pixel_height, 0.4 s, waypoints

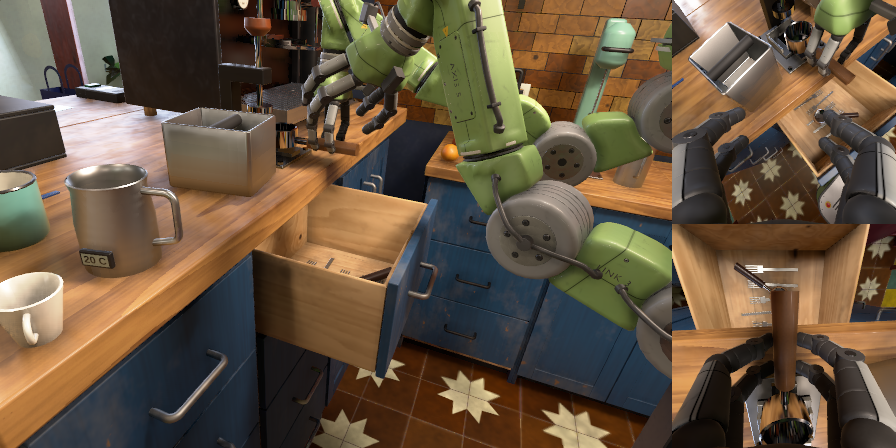R -4 244 842, -5 100 -8, -37 -9 -93, 19, tips 19 -16 146, 18 19 146, -18 18 146, -18 -17 146. L 13 136 644, -45 76 47, 85 20 49, 86, tips 18 51 147, 18 -51 146, -18 -51 147, -18 51 147. Camera 618, 3 46 89, 100 -6 0

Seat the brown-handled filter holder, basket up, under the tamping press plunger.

R308141372499498499485t499529484i501458474m501458473r500543472 L338113481500500500501t500500500i500500500m500500500r500500500
